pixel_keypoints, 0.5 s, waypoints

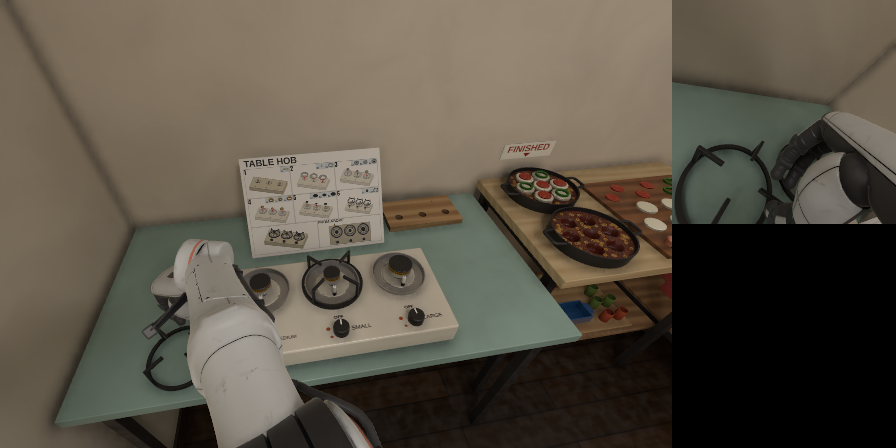R -332 220 753, 1 74 67, -82 -38 42, 26, tips 21 43 176, 34 90 178, 9 90 178, -14 57 94, -31 55 85. Base. Camera 762, 0 -74 -67

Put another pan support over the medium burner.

R342607533365661528352643531t500500500i499501499r500500500l500500500 B500500500
